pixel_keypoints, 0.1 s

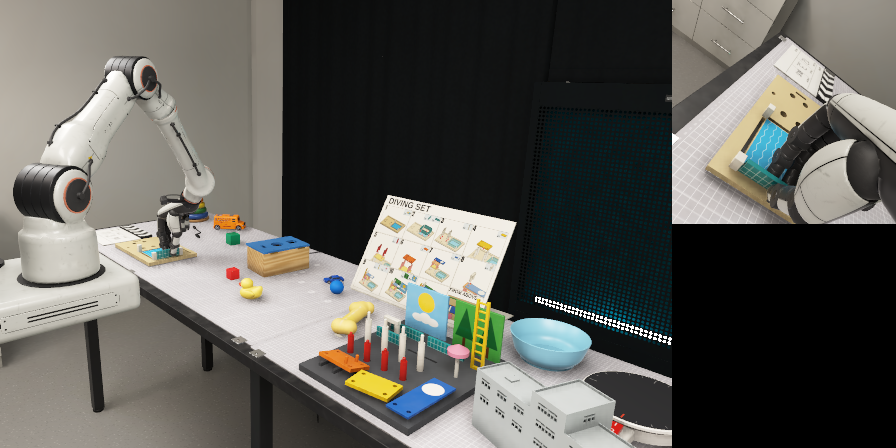R -545 82 1802, -9 96 27, -71 -25 66, 1, tips 21 54 176, 33 77 177, 9 76 177, -15 61 79, -31 59 72. Base. Camera 587, 3 -97 -25

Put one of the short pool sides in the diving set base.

R335486500336538502334536499t499512496i499495498m500493497r500500500l501499501 B500500500
